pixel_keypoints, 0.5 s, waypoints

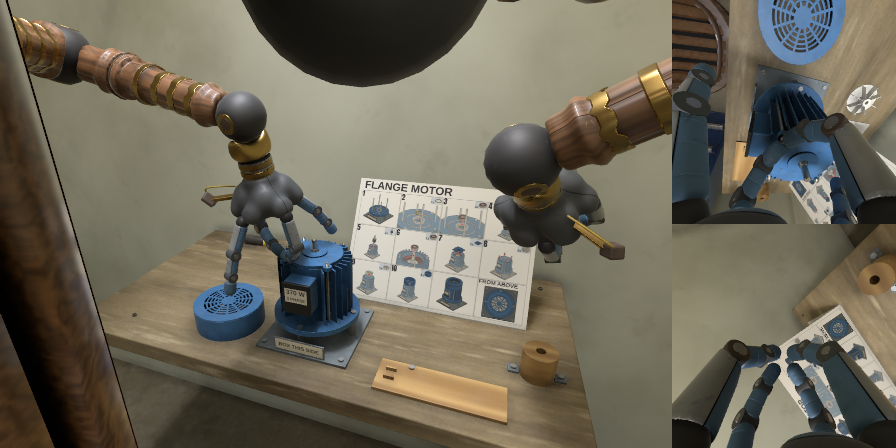R 364 6 685, 55 27 79, -83 8 55, 19, tips 0 -19 179, 19 0 178, 0 19 178, -20 0 178. L -103 65 811, 19 85 49, -63 -28 73, 3, tips 0 11 163, 120 0 175, 1 -11 163, -123 0 174. Base. Camera 569, -2 -92 -39

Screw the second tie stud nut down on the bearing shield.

R705471501731502498700505502t500500500i500500500m500500500r500500500 L432465516449546500447551502t500494496i499500500m500509494r504500503 B500500500
